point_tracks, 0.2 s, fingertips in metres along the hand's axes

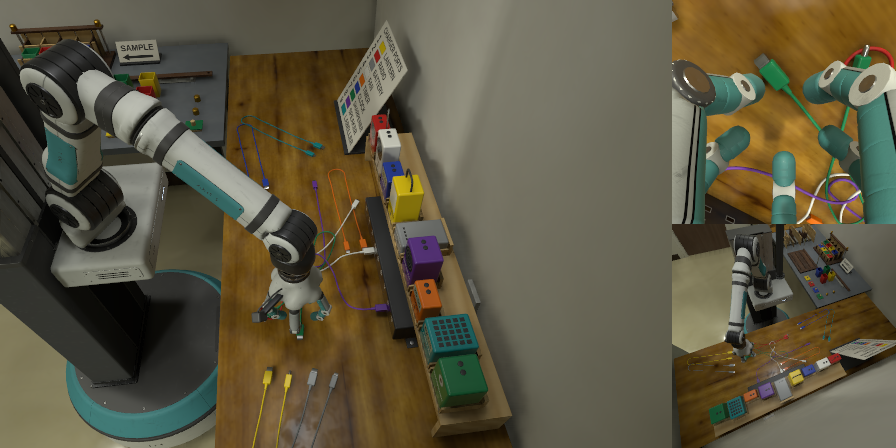R -77 178 924, -1 63 78, 3 -78 63, 52, tips 0 -34 147, 32 -10 147, 20 27 147, -20 28 146, -32 -10 146. Base. Camera 906, 1 -63 -78
0: (294.5, 278.0, 0.831)
1: (296.3, 324.8, 0.902)
2: (299.1, 293.7, 0.947)
3 thumb: (0.000, -0.034, 0.147)
4 index: (0.032, -0.010, 0.147)
5 middle: (0.020, 0.027, 0.147)
6 ring: (-0.020, 0.028, 0.146)
7 little: (-0.032, -0.010, 0.146)
base: (0.000, 0.000, 0.000)

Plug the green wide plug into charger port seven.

0: (293.8, 281.5, 0.839)
1: (297.1, 327.1, 0.910)
2: (298.9, 297.1, 0.954)
3 thumb: (0.000, -0.032, 0.147)
4 index: (0.030, -0.010, 0.147)
5 middle: (0.019, 0.025, 0.147)
6 ring: (-0.019, 0.027, 0.146)
7 little: (-0.031, -0.010, 0.146)
